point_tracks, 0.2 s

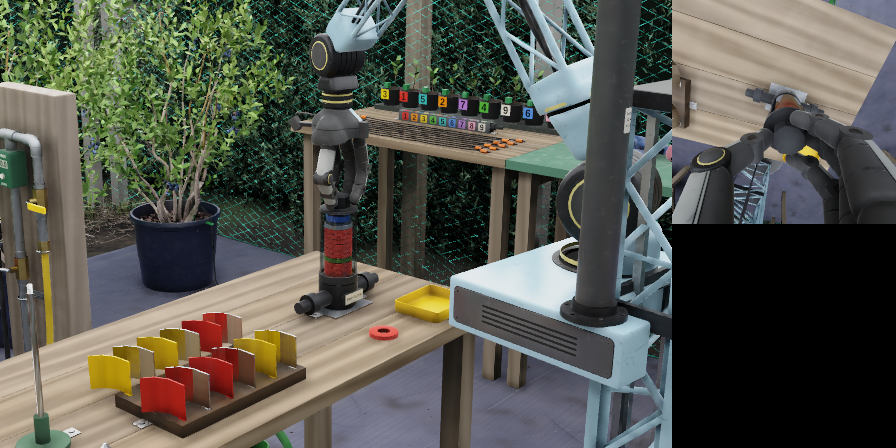R 3 -58 1985, 0 96 29, 45 -26 85, 39, tips 0 -26 175, 30 16 175, 0 36 179, -30 14 174. Camera 745, 0 -96 -28
0: (336.4, 134.2, 1.951)
1: (329.7, 197.2, 1.960)
2: (343.1, 190.4, 2.010)
3: (0.000, -0.026, 0.175)
4: (0.030, 0.016, 0.175)
5: (0.000, 0.036, 0.179)
6: (-0.030, 0.014, 0.174)

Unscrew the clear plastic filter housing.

0: (337.8, 133.8, 1.950)
1: (336.8, 196.3, 1.962)
2: (338.0, 190.7, 2.005)
3: (0.000, -0.004, 0.166)
4: (0.030, 0.011, 0.174)
5: (0.000, 0.007, 0.171)
6: (-0.030, 0.012, 0.174)
